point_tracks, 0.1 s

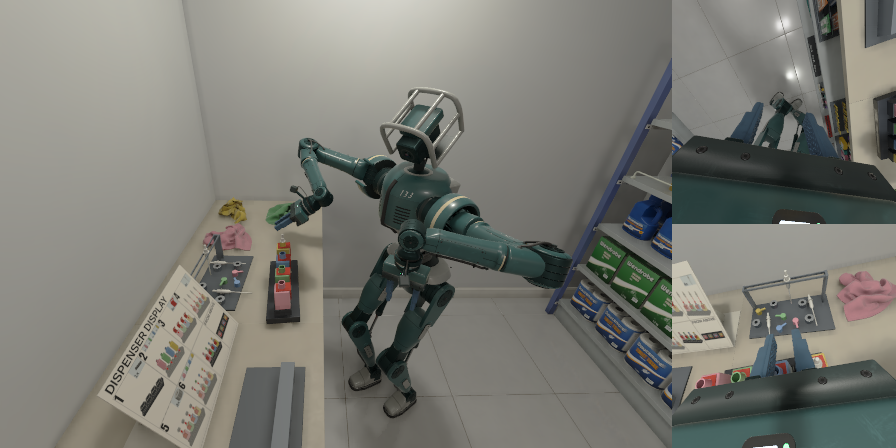R -222 5 1221, -84 51 17, -13 -50 86, 22. L 176 206 857, -2 87 50, -87 -27 42, 56. Base. Camera 883, 4 -87 -50
0: (303.0, 208.1, 1.200)
1: (277.2, 227.1, 1.203)
2: (277.5, 221.6, 1.239)
10: (406.1, 263.7, 0.797)
11: (386.8, 294.3, 0.873)
12: (413.8, 304.6, 0.841)
base: (0.000, 0.000, 0.000)

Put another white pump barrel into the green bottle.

0: (302.9, 208.1, 1.200)
1: (277.1, 227.2, 1.202)
2: (277.4, 221.7, 1.239)
10: (406.0, 264.1, 0.796)
11: (386.7, 294.5, 0.873)
12: (413.7, 304.9, 0.840)
base: (0.042, 0.023, 0.003)
